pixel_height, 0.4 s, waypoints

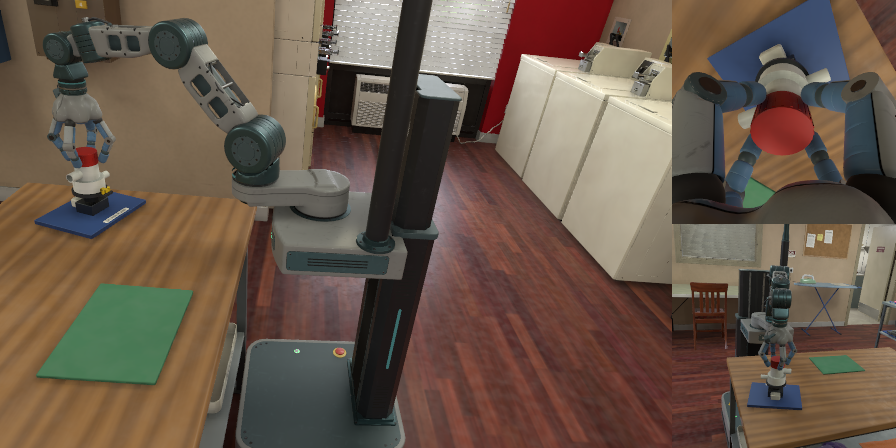R -593 502 1131, 1 100 -2, 100 -1 6, 60, tips 0 -37 157, 36 0 156, 0 42 158, -44 0 157. Base. Camera 671, 5 49 87, 99 -11 0

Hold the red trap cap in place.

R083154169499396503507t500494500i507500501m500502500r500500500 B500500500
